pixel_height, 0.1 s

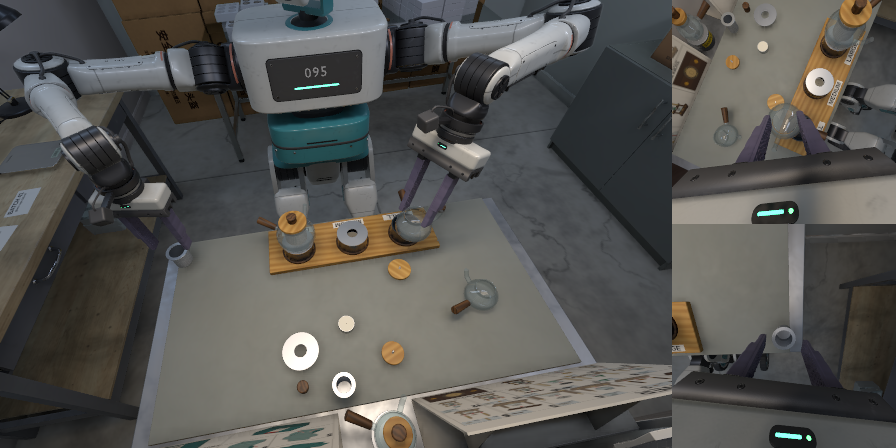R -397 556 388, 0 100 0, -100 0 2, 66. L 141 490 401, -26 94 -22, -64 0 77, 47. Base. Camera 648, -4 79 61, 100 4 0

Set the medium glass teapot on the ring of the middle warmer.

R168242091500500500500 L405210159501481500496 B500500500
